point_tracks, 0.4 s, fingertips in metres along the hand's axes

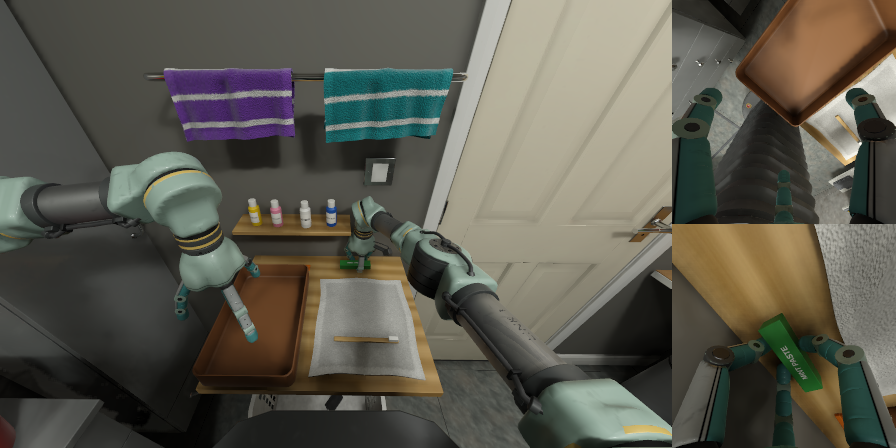R 82 136 810, -2 72 70, -88 32 -36, 34, tips 0 -24 147, 24 14 147, -20 11 147. L -198 151 423, 0 82 57, 28 -55 79, 142, tips 0 82 147, 71 -41 147, -71 -41 147. Base. Head 0 35. Camera 597, 0 -82 -58
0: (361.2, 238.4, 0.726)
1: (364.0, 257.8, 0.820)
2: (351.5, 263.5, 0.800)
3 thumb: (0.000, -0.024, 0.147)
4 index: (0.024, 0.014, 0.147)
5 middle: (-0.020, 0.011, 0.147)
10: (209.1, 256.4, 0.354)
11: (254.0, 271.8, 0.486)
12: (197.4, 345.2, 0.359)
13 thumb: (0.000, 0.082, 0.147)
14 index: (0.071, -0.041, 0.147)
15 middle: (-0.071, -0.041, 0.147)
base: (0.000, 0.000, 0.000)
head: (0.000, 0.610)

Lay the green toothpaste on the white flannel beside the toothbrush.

0: (361.1, 238.6, 0.727)
1: (361.5, 258.9, 0.816)
2: (353.9, 262.4, 0.805)
3 thumb: (0.000, -0.016, 0.146)
4 index: (0.023, 0.014, 0.147)
5 middle: (-0.012, 0.007, 0.147)
10: (209.1, 256.3, 0.354)
11: (253.9, 271.8, 0.486)
12: (197.3, 345.1, 0.359)
head: (-0.002, 0.610)
